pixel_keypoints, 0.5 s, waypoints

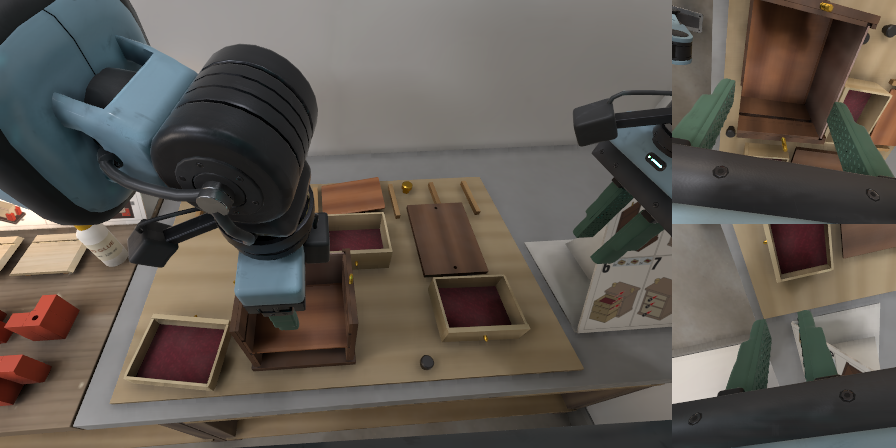R 282 18 331, 0 65 76, -6 -76 64, 24. L -52 64 343, -1 53 85, -6 -85 53, 78. Base. Head -3 50. Camera 521, 0 -64 -77

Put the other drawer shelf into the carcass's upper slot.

R855384500 L434500501 B510551505 E500500
